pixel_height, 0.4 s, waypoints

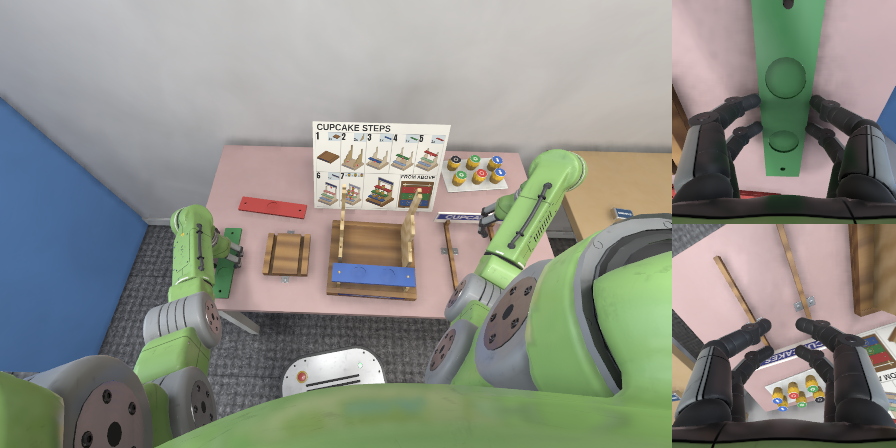R 427 698 357, 0 100 0, -92 0 39, 26, tips 18 -21 146, 18 21 147, -18 21 147, -18 -21 147. L -355 883 347, 0 100 -1, -100 0 2, 53, tips 19 35 146, 18 -33 146, -18 -33 146, -18 35 146. Base. Camera 898, 0 88 48, 100 0 0

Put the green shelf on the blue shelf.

R494230200500500500501i500500500m500500500r500500500 L225260013500500500501t500499501i500500501m500500501r500502501 B500500500
